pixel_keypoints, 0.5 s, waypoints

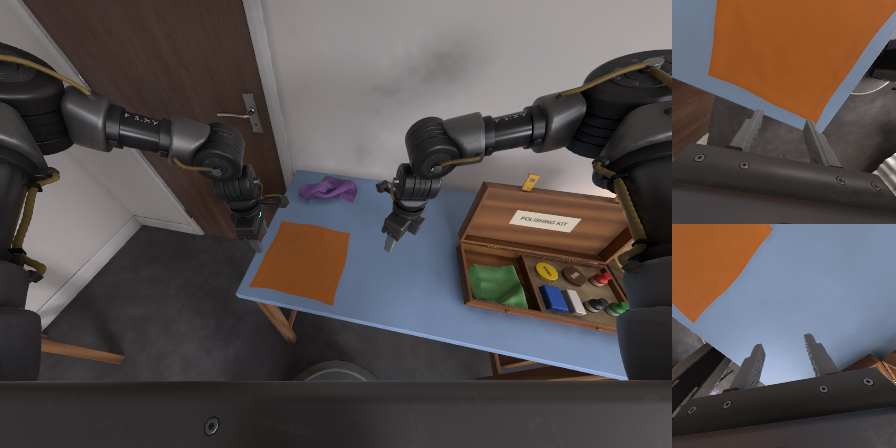R 162 44 614, 0 62 78, 66 -59 47, 55. L -212 42 637, 0 62 78, 0 78 -62, 56. Base. Head 0 52. Camera 646, 0 -62 -78

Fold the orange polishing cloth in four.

R501503589496555571503524581 L428490619433542607443512598 B500500500 E500500
